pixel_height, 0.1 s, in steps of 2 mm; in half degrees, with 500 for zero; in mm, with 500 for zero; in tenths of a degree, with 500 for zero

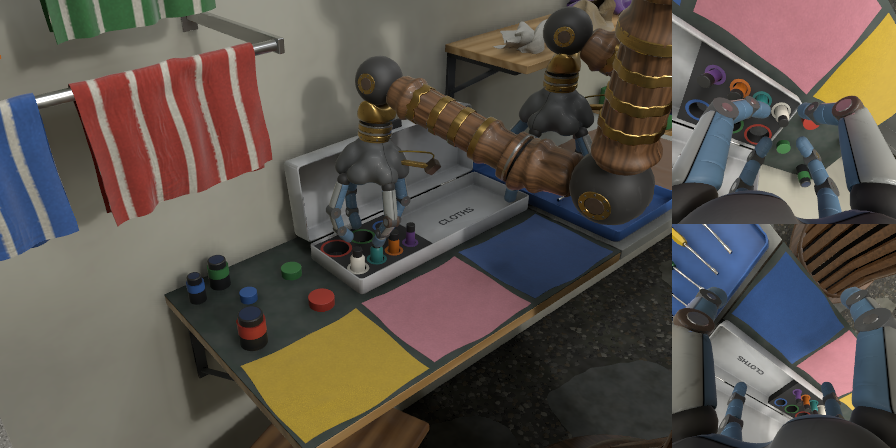R 391 590 1129, 0 100 0, -80 0 -61, 195, tips 0 -110 179, 109 0 179, 0 109 179, -109 0 179. L 30 638 1032, -9 99 -10, 47 -4 -88, 61, tips 0 40 178, 40 0 179, 0 -40 178, -40 0 179. Base. Camera 1541, -2 52 86, 100 5 0

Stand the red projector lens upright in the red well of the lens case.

R547175475 L357232452500483503500t500500500i500500500m500500500r500500500 B500500500
